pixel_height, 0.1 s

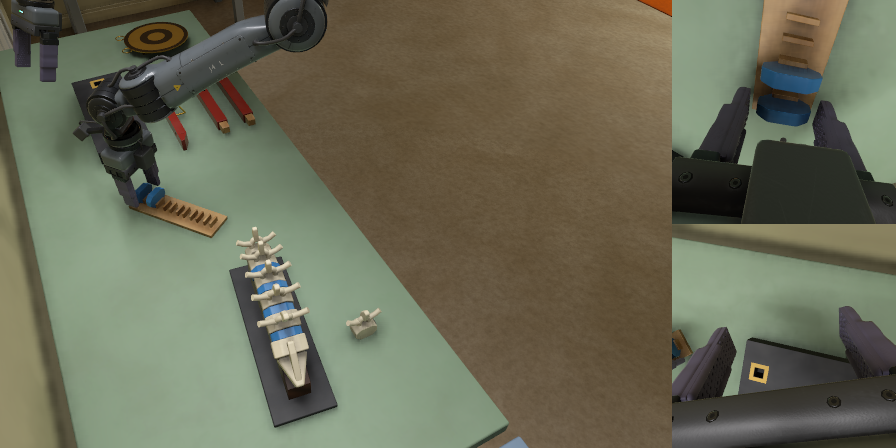R -606 598 1012, -22 91 -35, -76 7 65, 94. L -391 773 841, 0 100 1, -40 1 -91, 60. Base. Camera 809, 0 72 69, 100 0 0

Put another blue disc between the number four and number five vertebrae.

R034067211 L141188036500500500472
